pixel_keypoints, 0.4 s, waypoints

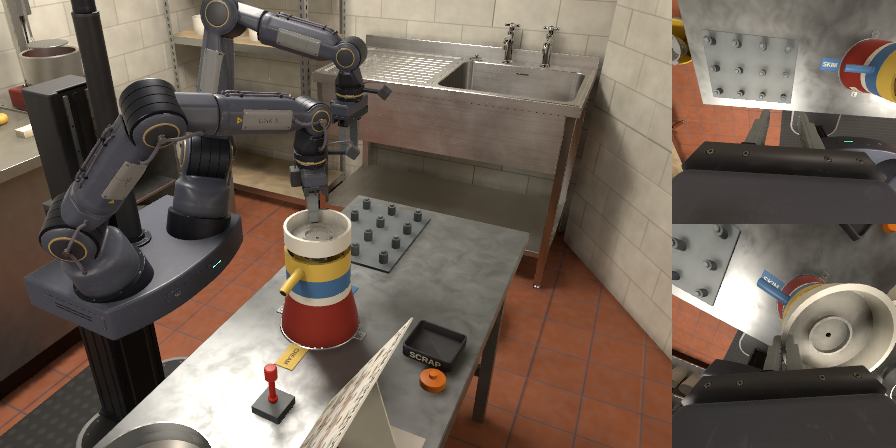R -50 -20 1224, 1 87 50, 18 49 -85, 6. L 33 -191 1385, 1 87 50, -46 44 -77, 40. Base. Camera 839, -1 -87 -50

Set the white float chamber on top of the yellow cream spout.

R475416505475488502477494507 L513312500507389500518377500 B500500500
